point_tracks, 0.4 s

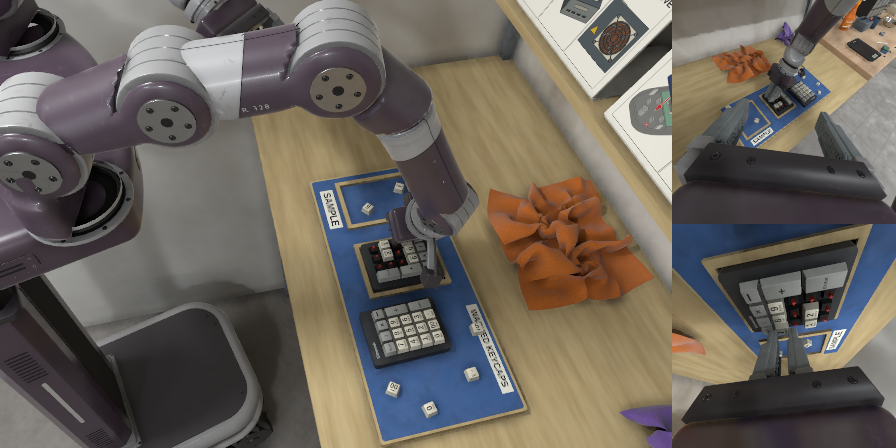R 118 12 959, -12 16 98, -97 19 -15, 15. L -77 -207 809, 71 69 15, -54 66 -52, 94. Base. Camera 1678, 0 -61 -79
0: (424.8, 217.9, 0.842)
1: (415.5, 228.2, 0.962)
2: (395.6, 232.2, 0.957)
10: (217.7, 13.5, 0.792)
11: (255.9, 98.9, 0.780)
12: (303.4, 56.0, 0.839)
base: (0.000, 0.000, 0.000)

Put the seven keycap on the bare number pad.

0: (424.7, 218.6, 0.842)
1: (419.4, 228.0, 0.964)
2: (391.6, 233.6, 0.957)
10: (217.4, 13.4, 0.791)
11: (255.7, 98.8, 0.779)
12: (303.2, 55.8, 0.839)
